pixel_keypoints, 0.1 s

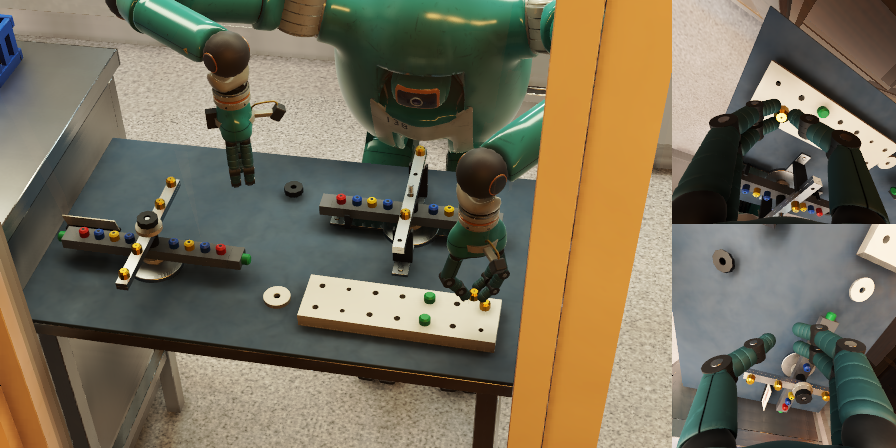R -160 -89 1844, 4 74 67, 15 65 -74, 18, tips 0 -18 145, 12 17 146, -12 18 147. L 212 103 1689, 3 74 67, -96 21 -19, 8, tips 0 13 145, 12 -11 146, -12 -12 146. Base. Camera 1303, -4 -75 -66

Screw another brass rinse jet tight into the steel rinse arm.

R398335500t500501500i500500500m500500500 L627488504619578503628570505t500492496i500508497m500508497 B500500500
